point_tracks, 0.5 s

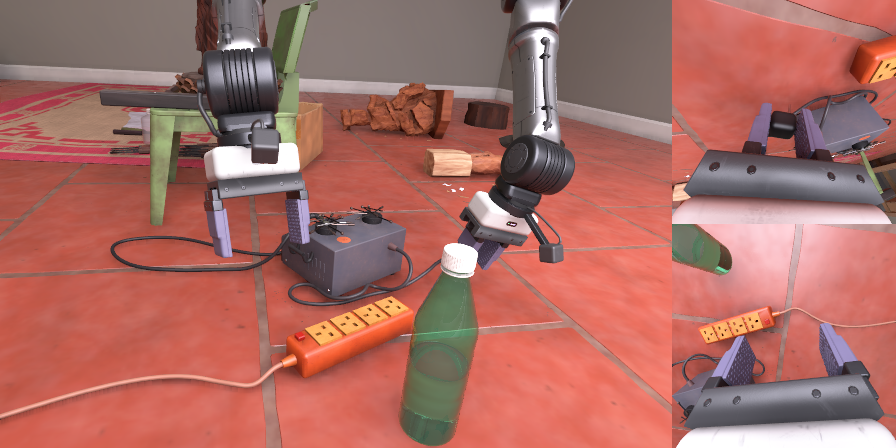R -84 17 488, 11 99 10, -87 14 -47, 80. L 225 51 701, -36 78 51, -91 -18 -37, 31. Base. Camera 403, 6 -92 -39
0: (247.5, 131.5, 0.476)
1: (300.9, 231.1, 0.511)
2: (217.3, 245.1, 0.464)
10: (514.2, 194.8, 0.640)
11: (459.6, 251.9, 0.692)
12: (484.3, 256.7, 0.711)
base: (0.000, 0.000, 0.000)

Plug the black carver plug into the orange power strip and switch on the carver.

0: (247.5, 131.4, 0.476)
1: (300.9, 231.1, 0.511)
2: (217.1, 245.1, 0.464)
10: (492.1, 143.6, 0.597)
11: (463.0, 209.8, 0.675)
12: (475.7, 213.9, 0.669)
